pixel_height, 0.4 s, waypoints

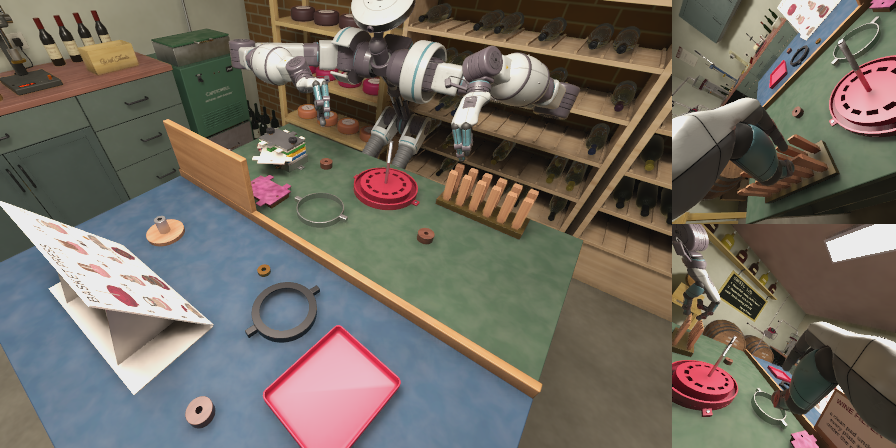R -34 465 1042, 23 70 -67, 22 -71 -67, 24, tips 21 27 153, 22 89 154, 8 54 93. L 394 496 867, 20 96 -21, 52 7 85, 8, tips 21 -38 153, 24 -78 154, 8 -54 93. Base. Camera 660, 1 67 74, 100 -1 0

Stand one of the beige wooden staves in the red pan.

R323116194500500500499t500500500i500500500m500500500 L461161135500500500501t500499500i500500500m501500500 B500500500
